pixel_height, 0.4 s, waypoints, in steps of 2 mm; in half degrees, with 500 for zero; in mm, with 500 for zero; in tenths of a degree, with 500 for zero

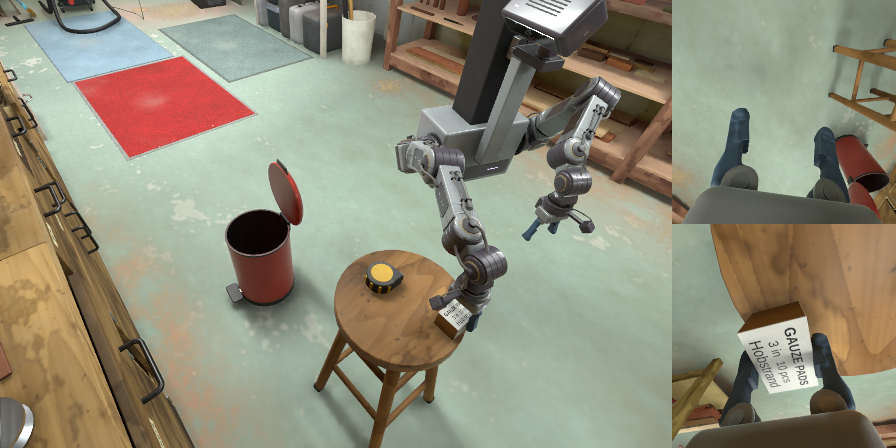R 296 714 414, 0 100 0, -62 0 78, 57. L 586 720 674, 0 100 0, -95 0 -32, 72. Base. Camera 1381, 2 72 69, 100 -3 0

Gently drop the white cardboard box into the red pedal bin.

R464299362500500500498
